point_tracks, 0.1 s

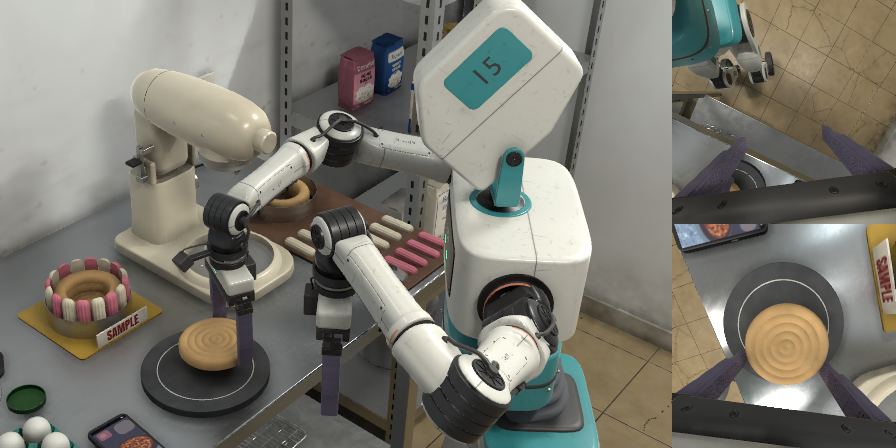R -186 201 1800, -2 84 54, -41 -50 76, 125. L -6 228 1511, -4 84 53, -6 53 -84, 128. Camera 1204, 3 -84 -54
0: (228.3, 281.2, 1.735)
1: (244.9, 359.8, 1.745)
2: (217.8, 312.7, 1.855)
10: (334.2, 311.0, 1.446)
11: (328.2, 408.6, 1.448)
12: (334.2, 343.5, 1.573)

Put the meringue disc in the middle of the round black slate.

0: (218.2, 287.0, 1.723)
1: (235.1, 365.7, 1.734)
2: (206.0, 318.7, 1.841)
10: (334.4, 310.9, 1.446)
11: (328.5, 408.6, 1.448)
12: (334.3, 343.3, 1.573)
